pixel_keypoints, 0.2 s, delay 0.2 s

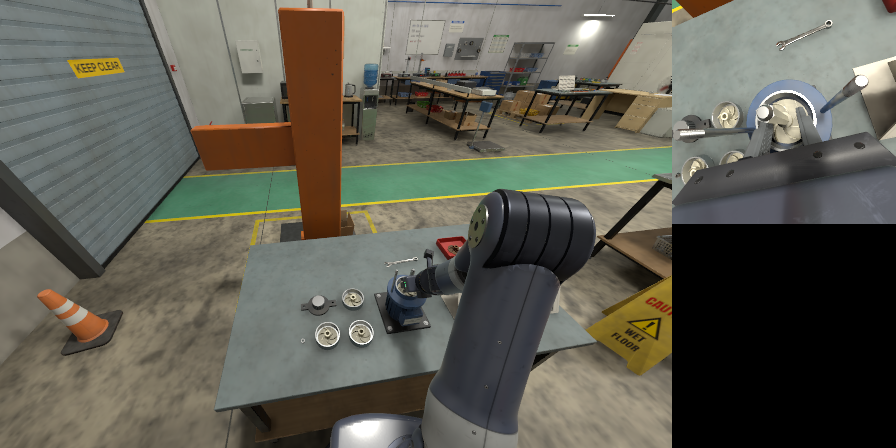R 258 213 786, -8 31 95, 99 -8 11, 36. Base. Camera 1580, 0 -79 -61

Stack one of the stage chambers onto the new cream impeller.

R593562436567571446583568446 B500500500
